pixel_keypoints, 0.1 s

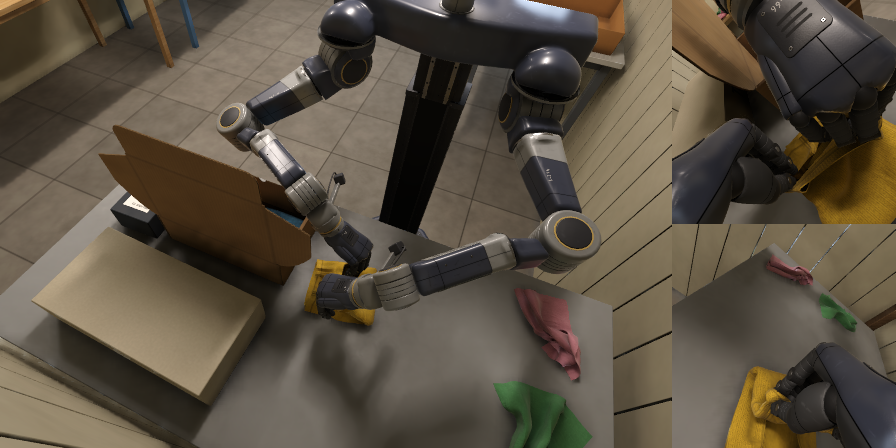R 44 91 902, -2 59 81, 90 37 -24, 0, tips 15 38 125, 22 52 126, 3 48 125, -13 47 122, -27 49 109. L 4 178 841, -2 59 81, 90 36 -24, 0, tips 14 -41 125, 22 -50 126, 4 -52 125, -12 -47 122, -27 -49 109. Base. Camera 1642, 4 -59 -81

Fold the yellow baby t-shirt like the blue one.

R525510482517549484525554484t505536481i497476489m502491494l499500500 L507576481509617483501612483t506462479i496521489m500512494r500500500l500500500
